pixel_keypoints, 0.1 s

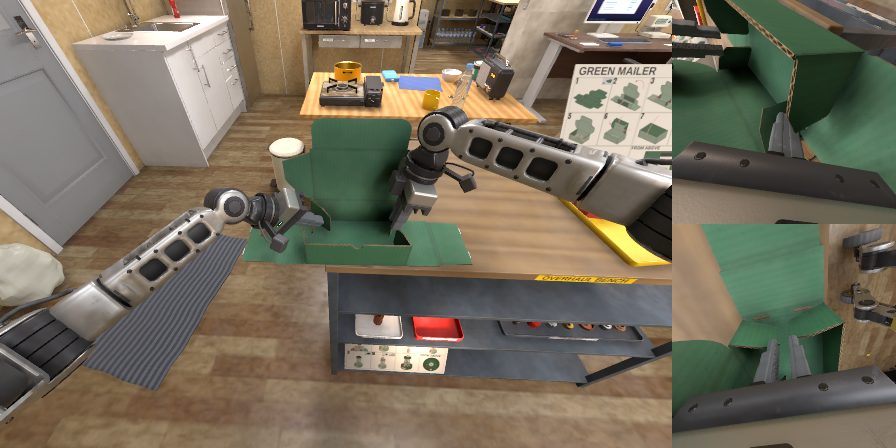R 129 -8 558, -19 68 71, -1 72 -69, 15. L -44 -7 600, 70 12 70, -64 53 55, 0. Base. Head 0 46. Camera 1302, 0 -70 -72

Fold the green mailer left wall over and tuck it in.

R582432513559489514561509505 L440478512482493510487486510 B500500500
